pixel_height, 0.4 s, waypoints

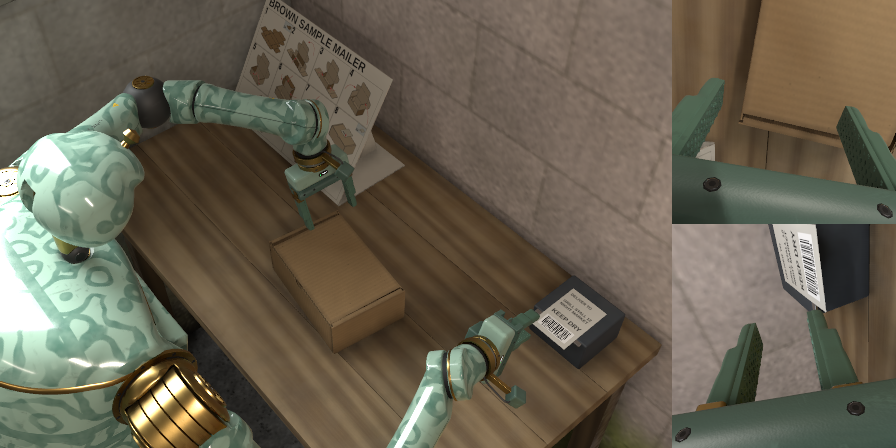R 279 1154 795, 70 32 64, -24 95 -21, 35. L -53 1140 1059, 19 98 -12, -85 10 -52, 84. Base. Camera 1283, -3 74 67, 100 4 0

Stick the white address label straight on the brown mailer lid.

R535341083522481480500 L329210143 B500500500
